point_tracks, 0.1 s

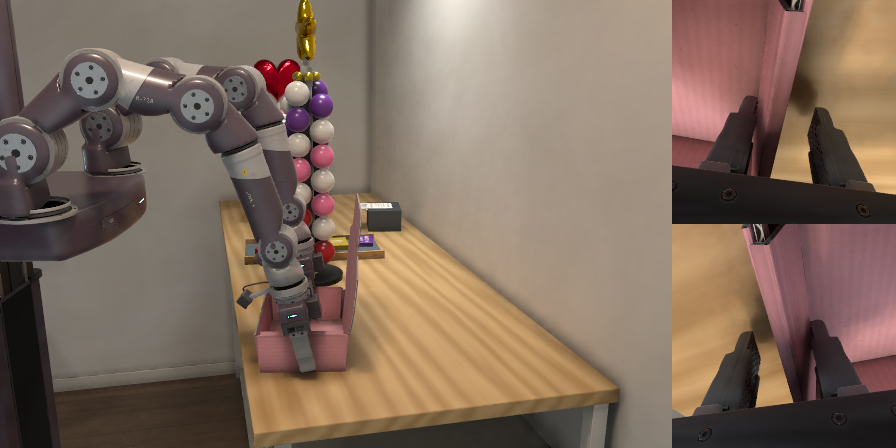R -53 245 1204, 22 93 29, -1 -29 96, 44. L -55 182 1451, 19 96 21, -1 -22 98, 44. Base. Camera 572, -1 -97 -25
0: (291.1, 297.4, 1.170)
1: (305.8, 364.7, 1.174)
2: (307.0, 347.7, 1.235)
10: (299.3, 253.5, 1.425)
11: (310.5, 300.1, 1.482)
12: (309.6, 309.8, 1.419)
base: (0.000, 0.000, 0.000)

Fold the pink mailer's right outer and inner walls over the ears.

0: (280.1, 299.9, 1.171)
1: (304.6, 364.6, 1.172)
2: (305.7, 348.2, 1.233)
10: (291.1, 254.9, 1.428)
11: (310.2, 299.0, 1.485)
12: (309.1, 309.0, 1.423)
